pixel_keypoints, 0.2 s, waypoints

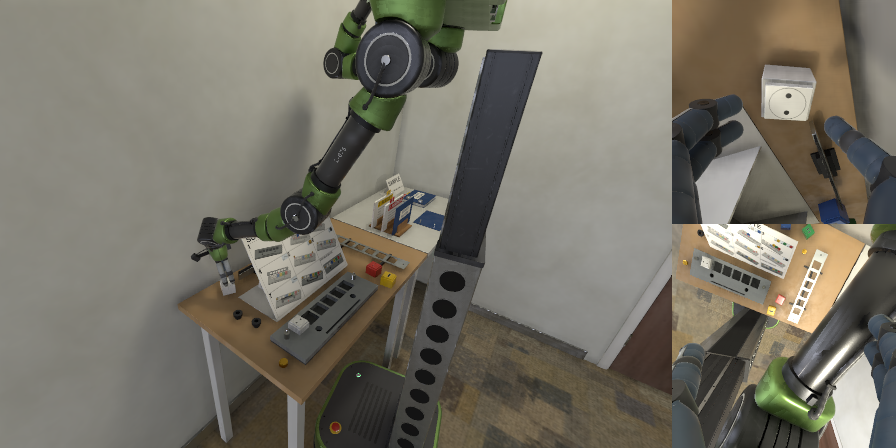R 129 -557 963, -14 88 46, 13 -45 89, 126, tips 0 -75 146, 12 74 147, -12 74 147. L -391 178 1114, 6 83 55, -47 -46 75, 65, tips 0 42 145, 12 -41 147, -12 -41 147. Base. Camera 1568, 6 -89 -46

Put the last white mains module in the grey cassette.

R549159500540226500541231500 L381532503388561506394584500t500501500i500500500m500500500 B500500500
